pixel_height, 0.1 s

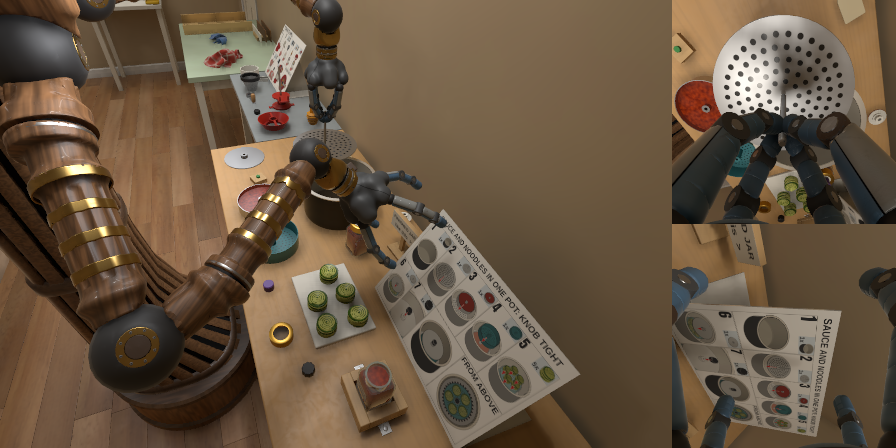R 178 548 589, 76 64 7, 56 -59 -58, 187, tips 0 -104 179, 103 0 179, 0 103 179, -103 0 179. L -17 502 1033, 0 100 0, 71 0 70, 1, tips 0 10 179, 12 -1 179, 0 -10 179, -9 0 179. Base. Camera 804, 2 69 73, 100 -3 0

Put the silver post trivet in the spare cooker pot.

R402222256500500500501t500500501i500500500m500500500r500500500 L331122301500500499499t500478485i466504475m501533475r533501475
